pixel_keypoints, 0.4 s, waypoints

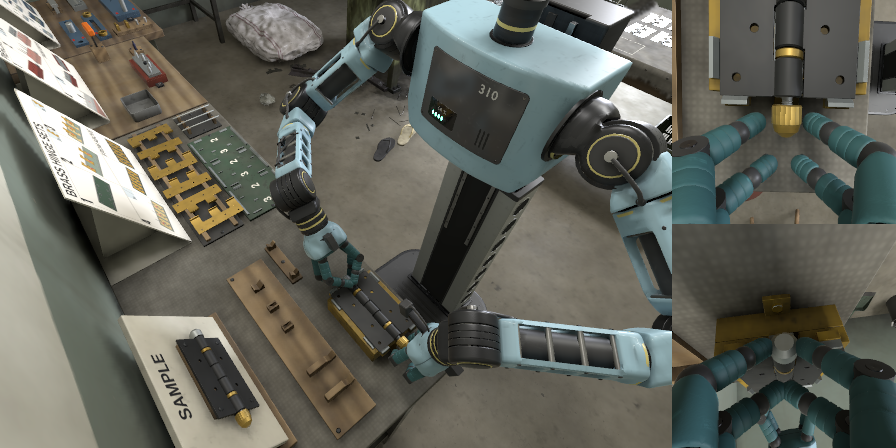R 24 115 779, 48 81 33, 78 -57 27, 15, tips 18 -15 130, 19 16 130, -19 5 126, -19 -5 126. L 142 244 705, -20 40 89, 77 -50 40, 27, tips 19 22 131, 19 -22 131, -19 -13 129, -19 14 129. Base. Camera 1565, 1 -62 -79

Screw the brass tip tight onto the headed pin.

R500497527510582503517576506t500522489i500466479m500480487r500521486 L566741490580678480567699522t500494500i500506500m500498502r500501502 B500500500
